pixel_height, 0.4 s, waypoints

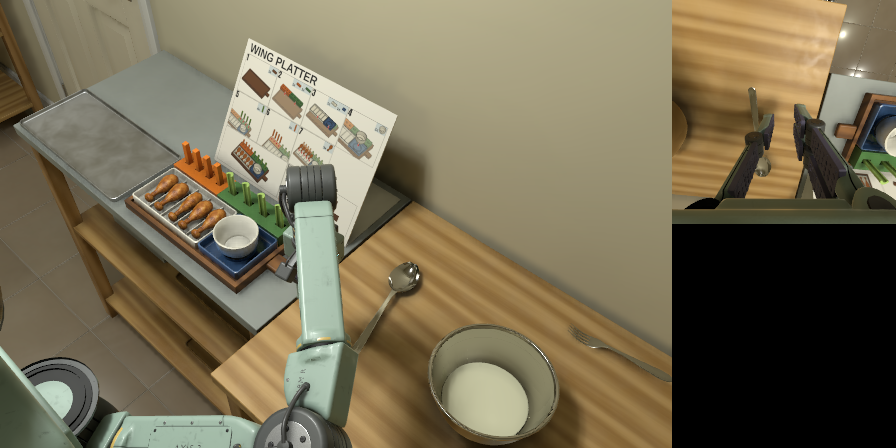R -34 885 660, 0 100 1, -82 0 57, 25. Base. Camera 1035, 0 74 68, 100 0 0

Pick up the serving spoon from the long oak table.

R315290150 B492463499
